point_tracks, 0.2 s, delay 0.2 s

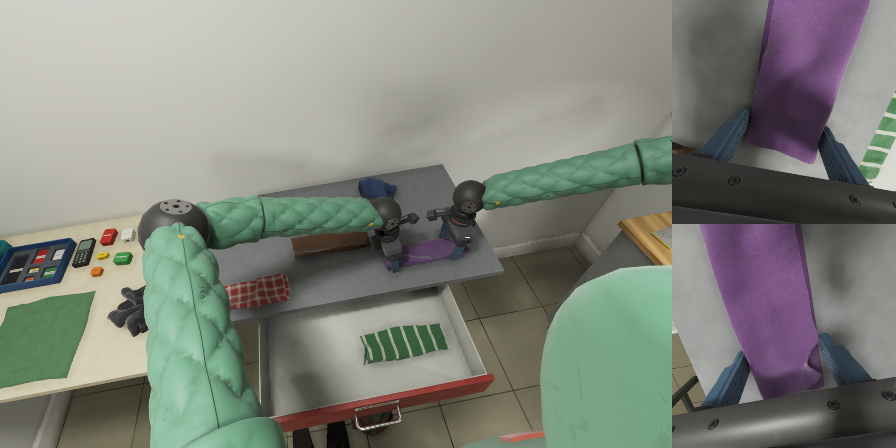R 349 67 1063, -3 66 75, -20 -74 65, 76. L 169 103 1051, 20 62 76, 19 73 -65, 76. Base. Camera 1645, -7 -65 -75
0: (459.2, 218.3, 0.973)
1: (454.4, 256.9, 1.032)
2: (441.5, 232.8, 1.094)
10: (386.6, 233.1, 0.960)
11: (394.9, 269.4, 1.019)
12: (385.6, 244.4, 1.082)
base: (0.000, 0.000, 0.000)

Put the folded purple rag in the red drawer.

0: (459.3, 218.9, 0.975)
1: (454.4, 257.5, 1.033)
2: (441.5, 233.4, 1.096)
10: (386.5, 233.4, 0.961)
11: (394.9, 269.7, 1.021)
12: (385.5, 244.6, 1.083)
